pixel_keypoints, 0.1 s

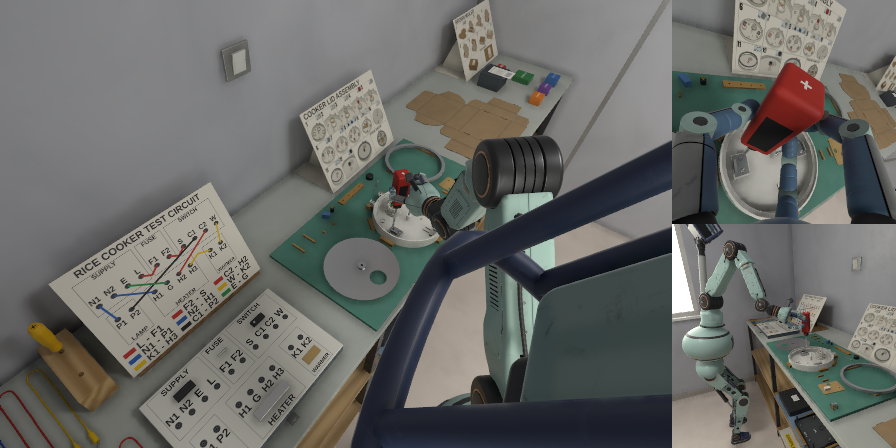R 201 -105 1126, -30 -40 87, 95 -22 23, 36, tips 0 -37 147, 13 16 142, -13 15 142. Base. Camera 967, 4 -67 -74

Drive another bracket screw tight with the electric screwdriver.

R589461492562442494575438491t500517495i501492499m503491497 B500500500
